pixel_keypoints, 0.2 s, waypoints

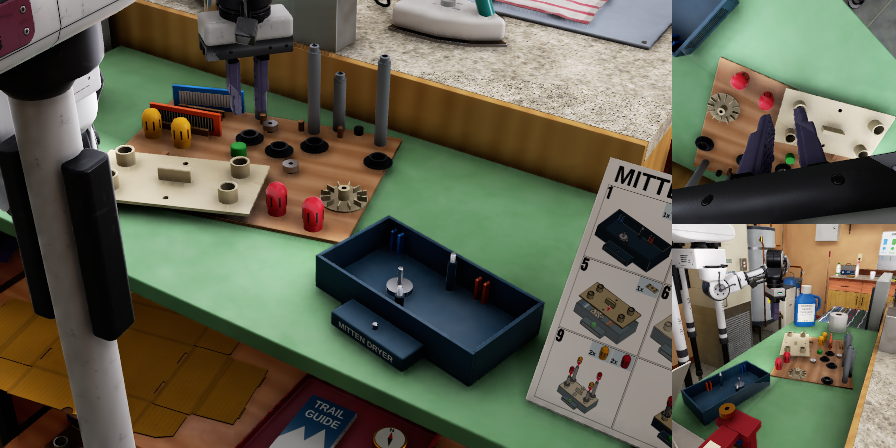R -114 -159 1220, -2 83 56, -95 17 -28, 21. Base. Camera 768, 2 -83 -56

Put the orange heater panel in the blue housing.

R386180576402296575377307569 B499500500
